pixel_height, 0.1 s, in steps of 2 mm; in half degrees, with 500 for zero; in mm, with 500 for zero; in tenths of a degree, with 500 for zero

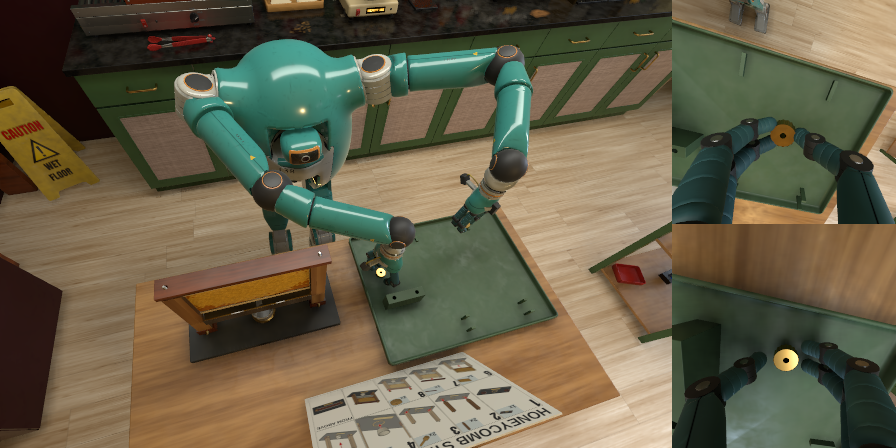R 178 857 372, 0 100 1, -51 -1 86, 37, tips 0 -28 145, 12 27 147, -12 27 147. L 404 747 478, 0 100 -1, 88 0 47, 17, tips 0 18 144, 12 -16 146, -12 -15 146. Base. Camera 1742, 5 85 53, 100 -6 0

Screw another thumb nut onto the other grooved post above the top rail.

R380272443500500500495t500503501i500495500m500496500 L465222498500500500485t500471484i500524489m500523489 B500500500
